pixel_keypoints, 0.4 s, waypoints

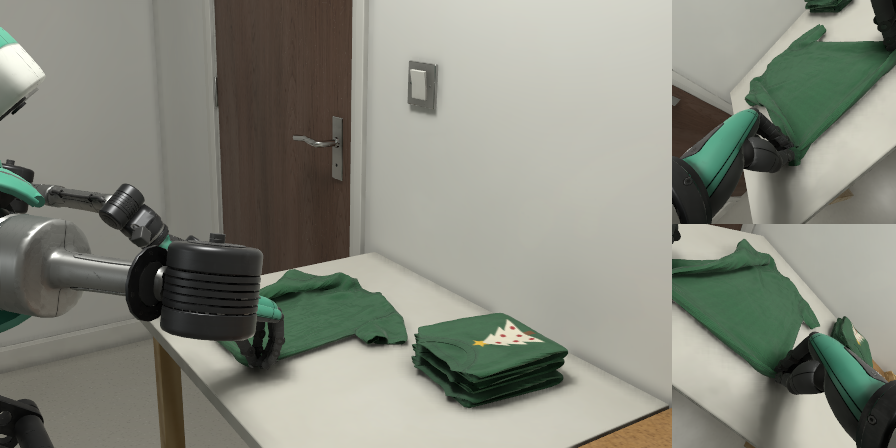R -127 210 1224, 6 94 32, 75 -26 60, 0, tips 15 42 125, 21 52 126, 3 49 125, -13 47 122, -28 49 109. L -257 144 1415, 4 95 31, -94 14 -31, 0, tips 16 -39 125, 22 -53 126, 6 -48 126, -12 -47 121, -28 -49 109. Base. Camera 593, 1 -95 -30

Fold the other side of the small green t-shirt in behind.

R418597506418704505430695507t505535481i498477489m501491495r500500500l500500500 L358526505t504463481i497525488m500510495r500499500l500500500 B500500500
